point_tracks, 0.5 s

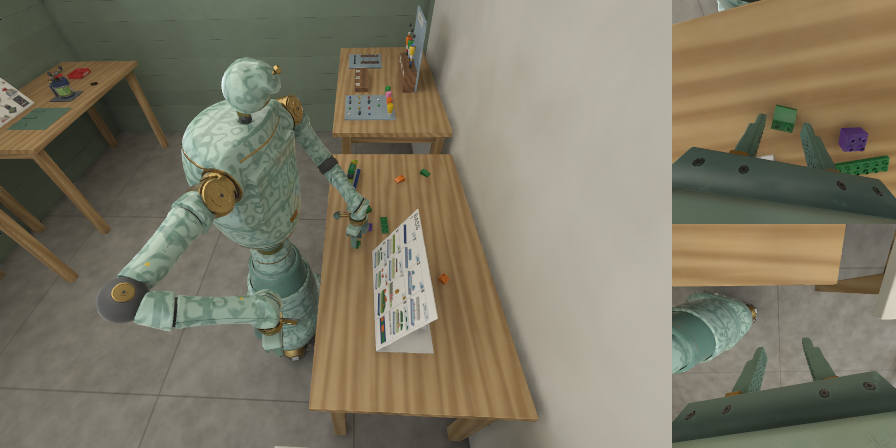R -167 345 919, 3 67 74, 17 73 -67, 50. L 88 69 1344, 2 67 74, 46 -66 59, 49. Base. Camera 1087, -3 -67 -74
0: (270.1, 323.4, 0.830)
1: (277.2, 329.9, 0.942)
2: (278.4, 353.3, 0.896)
10: (356.4, 220.1, 1.256)
11: (359.0, 233.7, 1.365)
12: (352.3, 244.9, 1.324)
base: (0.000, 0.000, 0.000)

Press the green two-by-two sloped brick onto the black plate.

0: (270.1, 323.3, 0.830)
1: (277.2, 329.8, 0.942)
2: (278.3, 353.3, 0.896)
10: (356.2, 223.3, 1.269)
11: (357.0, 239.6, 1.367)
12: (354.1, 244.6, 1.349)
